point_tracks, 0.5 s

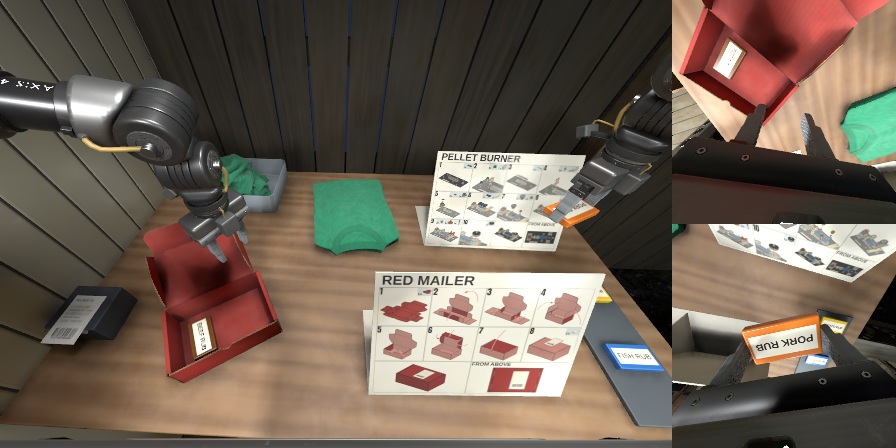R 506 -32 532, 0 67 74, 92 -29 27, 94. L -225 49 542, 0 67 74, 57 -61 55, 50. Base. Head 0 48. Camera 664, 0 -67 -74
0: (620.4, 159.3, 0.443)
1: (554.4, 215.6, 0.517)
2: (589.8, 200.7, 0.548)
10: (210.6, 205.9, 0.453)
11: (243.7, 235.5, 0.561)
12: (217.8, 256.9, 0.523)
base: (0.000, 0.000, 0.000)
head: (0.000, 0.831)

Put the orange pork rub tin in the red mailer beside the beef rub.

0: (620.2, 159.0, 0.443)
1: (555.5, 214.7, 0.517)
2: (588.5, 200.8, 0.546)
10: (210.0, 206.2, 0.452)
11: (243.3, 235.7, 0.561)
12: (217.4, 257.2, 0.522)
base: (0.000, 0.000, 0.297)
